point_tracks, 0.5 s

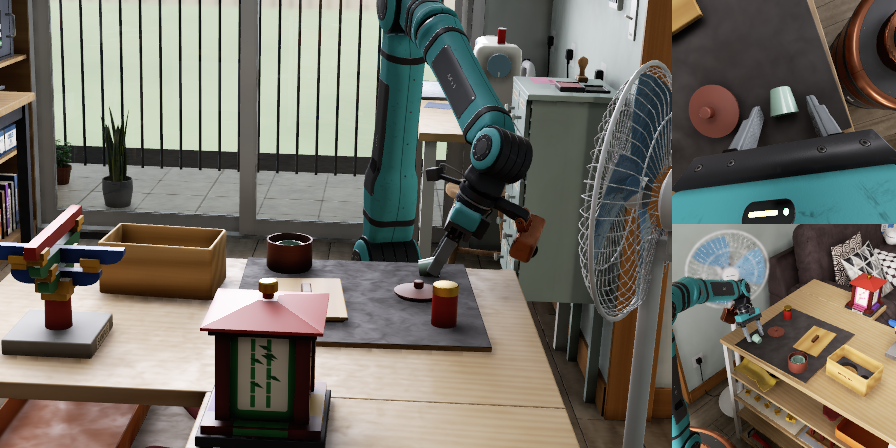R 178 67 1942, -46 83 32, 18 -26 95, 61. Camera 613, 3 -96 -27
0: (470.0, 204.4, 1.904)
1: (433.8, 268.0, 1.904)
2: (438.0, 254.4, 1.980)

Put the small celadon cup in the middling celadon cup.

0: (469.8, 208.8, 1.906)
1: (433.8, 272.3, 1.906)
2: (437.9, 258.5, 1.983)
